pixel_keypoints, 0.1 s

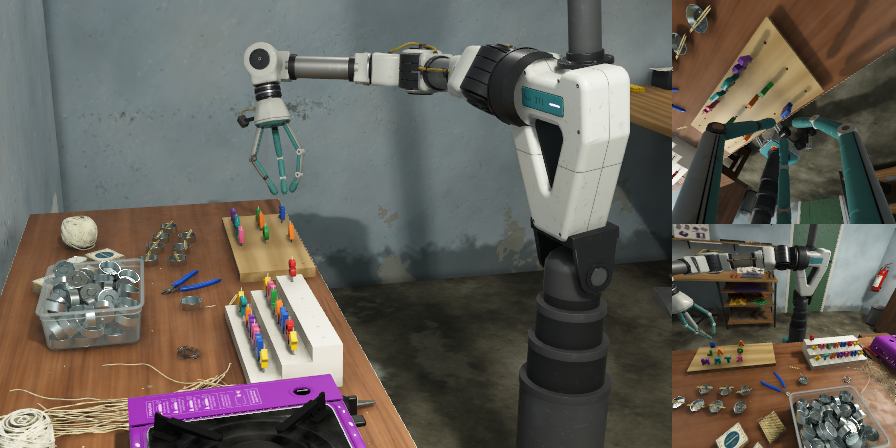R -118 -80 1977, 16 99 0, 86 -14 50, 29, tips 0 -21 199, 18 10 199, -18 10 199. Base. Camera 647, 0 -95 -31

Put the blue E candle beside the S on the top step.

R440378503437458504457454502t500499500i500500500m500500500 B500500500
